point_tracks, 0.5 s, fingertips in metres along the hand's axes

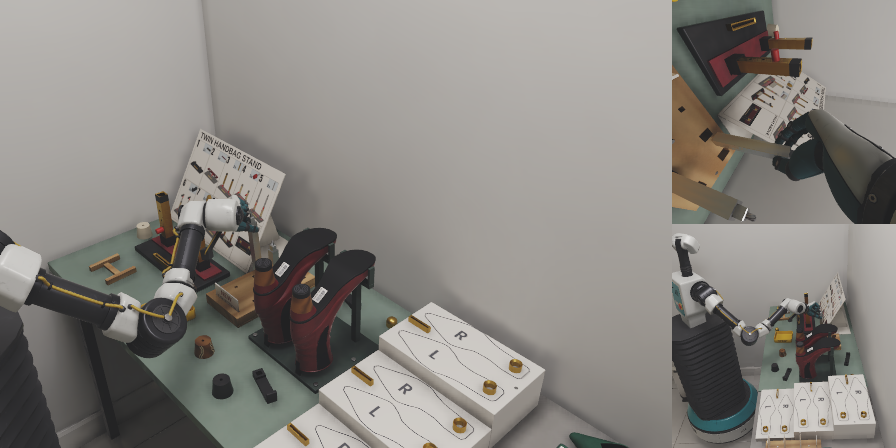R -221 7 1689, 57 27 78, -68 -38 63, 14, tips 15 33 125, 24 61 126, 6 62 125, -10 40 59, -21 39 54. Base. Camera 1076, 0 -85 -52
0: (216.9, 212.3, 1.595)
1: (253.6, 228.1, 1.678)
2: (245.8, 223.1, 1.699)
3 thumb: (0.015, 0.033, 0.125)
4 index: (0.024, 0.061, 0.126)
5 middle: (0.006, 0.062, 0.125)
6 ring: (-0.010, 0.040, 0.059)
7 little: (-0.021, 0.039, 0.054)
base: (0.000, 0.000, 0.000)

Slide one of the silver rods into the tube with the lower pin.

0: (188.2, 176.7, 1.607)
1: (224.7, 192.7, 1.694)
2: (220.3, 190.0, 1.707)
3 thumb: (0.016, 0.050, 0.119)
4 index: (0.022, 0.051, 0.123)
5 middle: (0.005, 0.055, 0.123)
6 ring: (-0.010, 0.041, 0.057)
7 little: (-0.021, 0.040, 0.052)
